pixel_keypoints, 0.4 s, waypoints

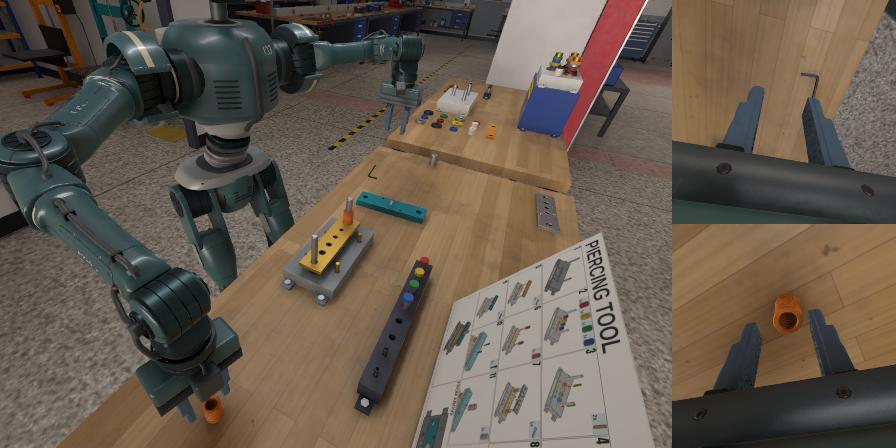R -187 251 465, -7 80 60, 68 -40 61, 42. L 175 -284 958, -6 79 61, -88 -33 33, 35. Base. Camera 549, 6 -79 -61

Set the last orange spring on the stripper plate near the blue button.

R361703545357792540394746538 L565293500 B500500500
